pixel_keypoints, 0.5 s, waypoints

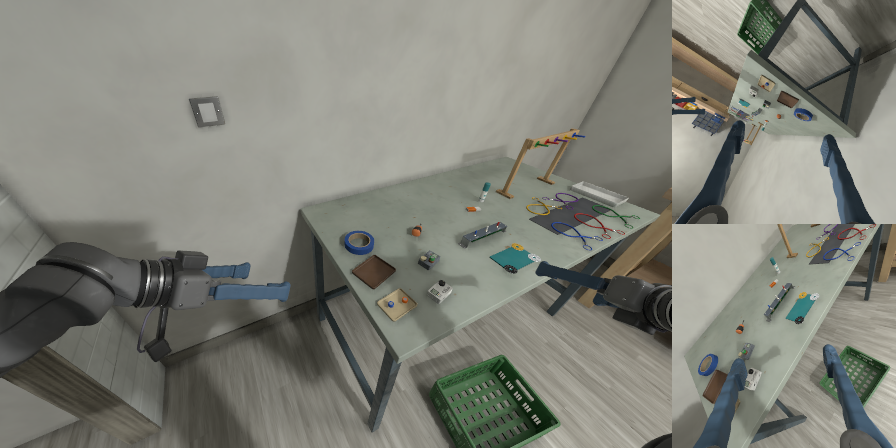R 509 128 536, 7 1 100, 88 46 -7, 117. L -143 108 478, 62 15 77, -75 -16 64, 117. Camera 641, 0 -80 -60

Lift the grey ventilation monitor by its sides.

R716545760661536710702570695 L413553672442577600477541701
